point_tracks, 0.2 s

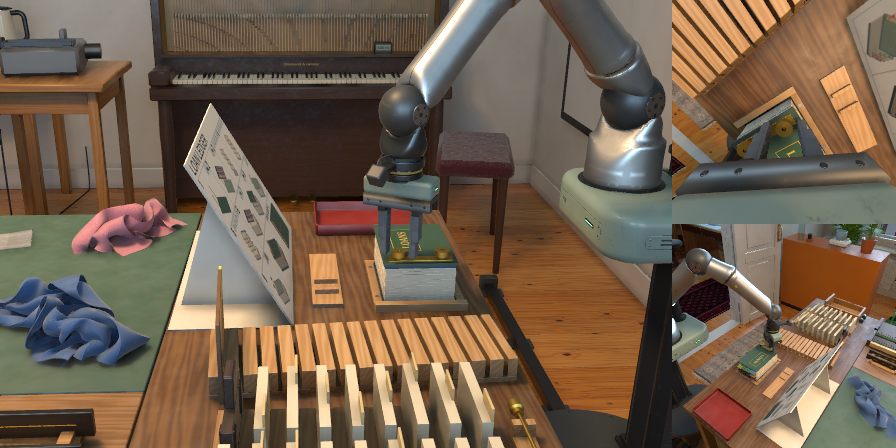R 102 38 1243, 0 93 36, -91 -15 39, 37. Base. Camera 575, 1 -94 -35
0: (400.9, 175.1, 1.201)
1: (415.2, 249.5, 1.232)
2: (381.7, 243.7, 1.254)
base: (0.000, 0.000, 0.000)

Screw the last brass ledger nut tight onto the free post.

0: (401.1, 169.8, 1.198)
1: (415.5, 244.4, 1.229)
2: (381.8, 238.7, 1.251)
